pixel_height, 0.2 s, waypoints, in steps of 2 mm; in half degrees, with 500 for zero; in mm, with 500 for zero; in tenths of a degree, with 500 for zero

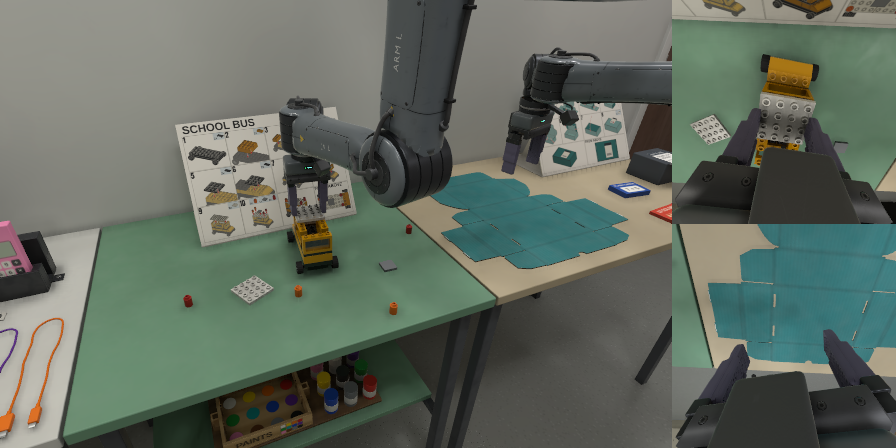R 444 366 895, 0 100 0, 80 0 60, 94. L -64 433 796, 0 100 0, 97 0 25, 56. Base. Camera 1332, 0 51 86, 100 0 0

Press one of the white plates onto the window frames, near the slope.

R520162483 L307207448500500500490
